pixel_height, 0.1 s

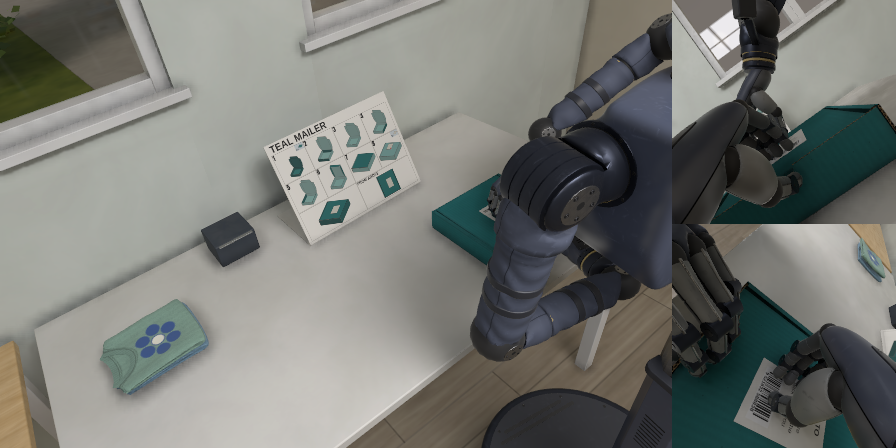R 332 829 951, 0 100 1, -83 1 -55, 15, tips 15 32 124, 21 62 125, 4 62 125, -12 62 122, -28 64 110. L 404 835 880, -26 66 71, 24 75 -61, 26, tips 15 -27 124, 21 -67 126, 4 -67 125, -12 -68 122, -27 -70 109. Base. Camera 902, -9 63 77, 99 14 0

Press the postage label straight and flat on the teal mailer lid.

R515221067500500499503t501500501i501504501m499501501r500501500l500500500 L549234066500500500501t500500500i500500500m500500500r500500500l499500500
